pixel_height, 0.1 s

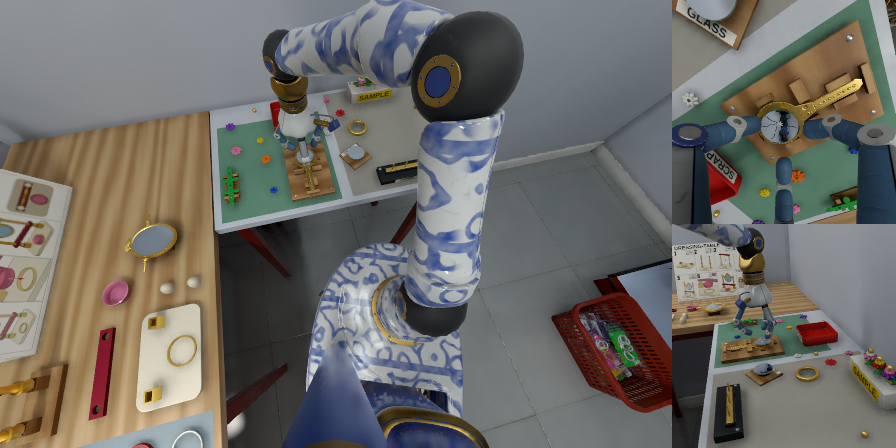R -88 526 442, 1 100 0, -73 1 -68, 47, tips 0 -35 141, 26 15 136, -26 15 136. Camera 579, 0 92 39, 100 0 0

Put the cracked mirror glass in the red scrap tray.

R303151051500500500506t500499497i504503501m496502500
